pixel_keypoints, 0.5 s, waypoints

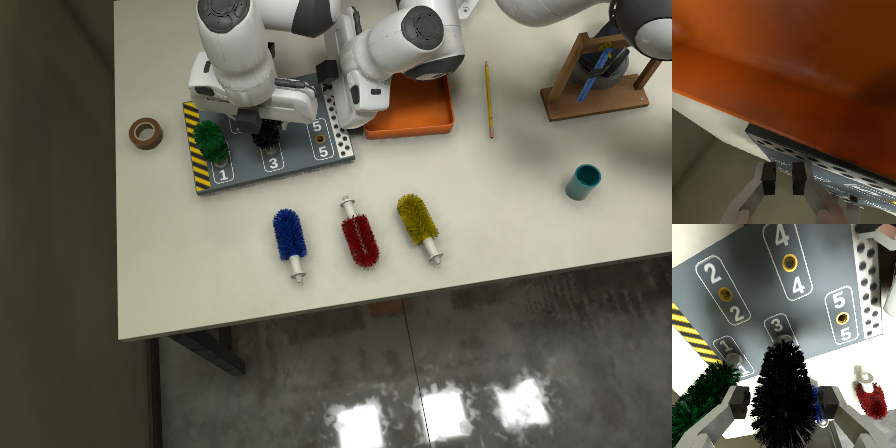R -128 -178 1023, 5 36 93, 98 14 -11, 59. L -15 -271 1146, -53 10 84, 16 99 -1, 14. Camera 1013, -6 -37 -93

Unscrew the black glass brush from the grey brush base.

R411282500418317509431373490 L527261506494306506490276506
